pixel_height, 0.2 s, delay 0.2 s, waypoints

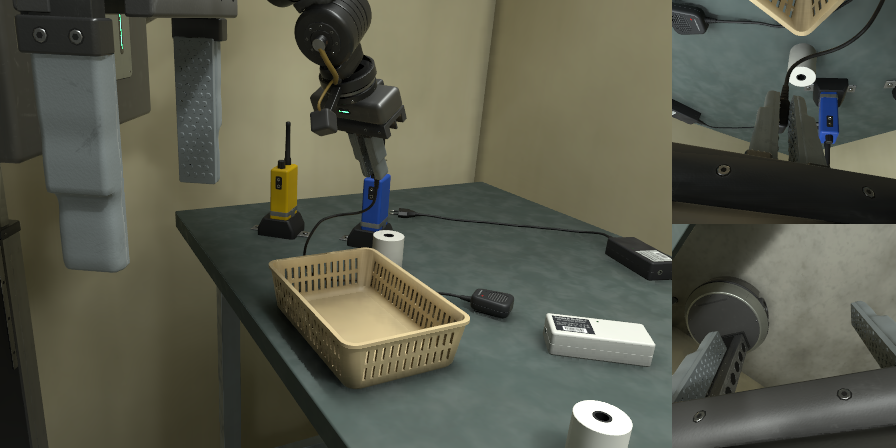R -76 77 258, 0 100 0, -9 0 -100, 110. L 60 194 804, 30 88 37, -78 0 63, 9. Base. Camera 387, 1 33 95, 100 -4 0

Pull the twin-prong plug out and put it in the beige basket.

R158193309500500500500 L374167193501501500491 B500500499
